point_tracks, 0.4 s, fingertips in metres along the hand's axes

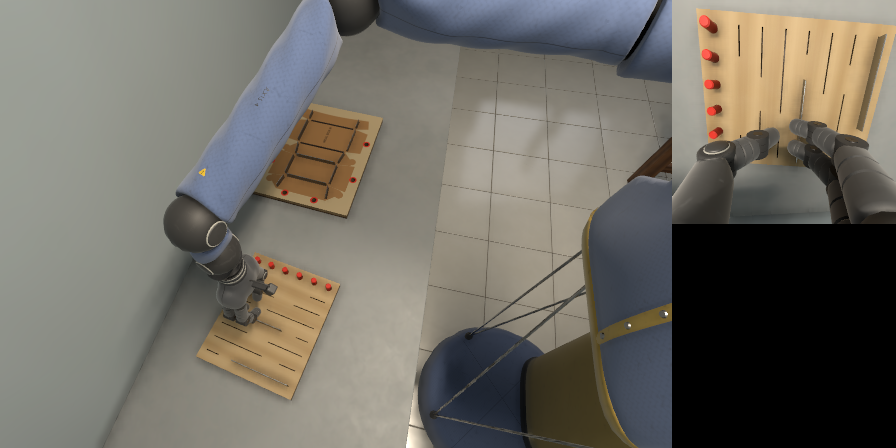R -191 180 868, 4 50 86, -37 81 -46, 11, tips 0 -17 177, 15 16 178, -15 16 178. Base. Camera 904, -4 -50 -86
0: (238.7, 281.8, 0.764)
1: (255.2, 295.0, 0.875)
2: (249.0, 307.0, 0.861)
3 thumb: (0.000, -0.017, 0.177)
4 index: (0.015, 0.016, 0.178)
5 middle: (-0.015, 0.016, 0.178)
base: (0.000, 0.000, 0.000)

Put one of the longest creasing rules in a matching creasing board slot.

0: (236.0, 295.9, 0.762)
1: (252.5, 307.5, 0.873)
2: (246.2, 319.6, 0.859)
5 middle: (-0.015, 0.015, 0.178)
